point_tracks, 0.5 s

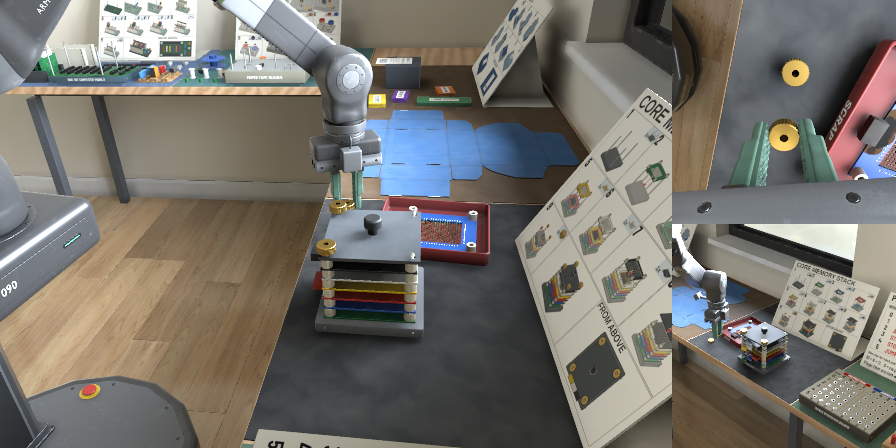R 20 -38 938, 4 86 51, 97 -15 18, 23. Base. Camera 1241, -4 -86 -50
0: (344.1, 136.4, 0.877)
1: (334.3, 203.0, 0.934)
2: (358.3, 199.4, 0.942)
base: (0.000, 0.000, 0.000)

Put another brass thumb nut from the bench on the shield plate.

0: (354.8, 79.7, 0.800)
1: (355.2, 157.0, 0.852)
2: (357.6, 151.9, 0.869)
